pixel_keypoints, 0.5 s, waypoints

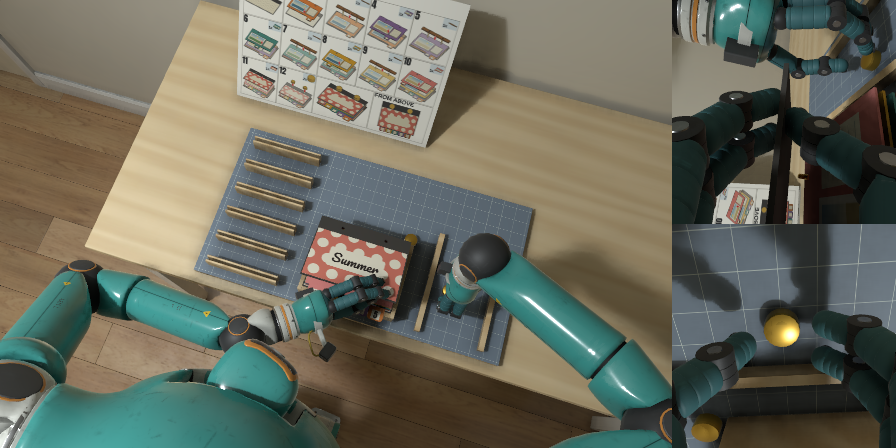R 214 119 997, 1 30 95, -31 91 -28, 32, tips 0 -25 146, 12 24 147, -12 24 147. L 71 113 911, 94 -29 20, -3 52 86, 0, tips 0 7 144, 12 -7 146, -12 -7 146. Base. Camera 1839, 0 -30 -95

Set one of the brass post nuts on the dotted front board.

R627575512616575511609615511t500500500i500500500m500500500 L474634515540603512541596512t500476485i500520489m500521489 B500500500
